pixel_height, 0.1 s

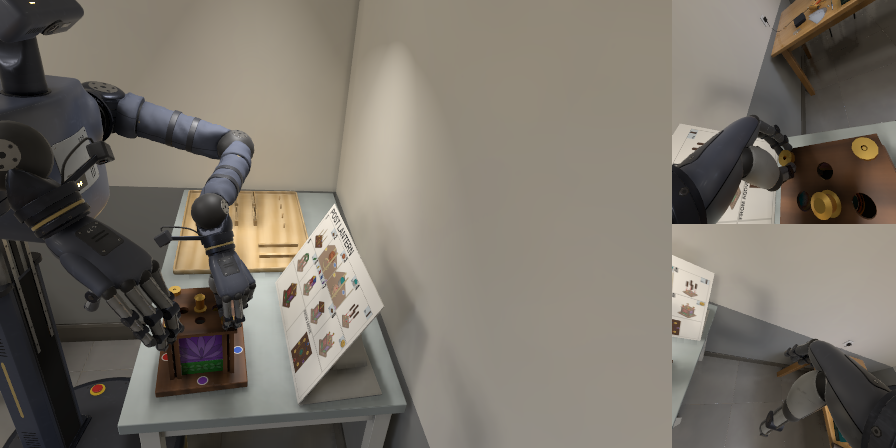R -211 400 417, 0 100 0, 96 0 -27, 96, tips 15 -12 123, 21 106 124, 4 106 125, -13 107 122, -28 104 102. L -156 644 688, 0 100 1, -59 -1 81, 17, tips 16 -32 124, 23 -63 125, 6 -64 125, -10 -43 56, -22 -41 51. Base. Camera 817, 6 50 86, 99 -11 0

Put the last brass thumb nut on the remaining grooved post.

R132314417t500500500 L226317171499541501485t500485495i499506498m500508497r500500499l500500500 B500500500
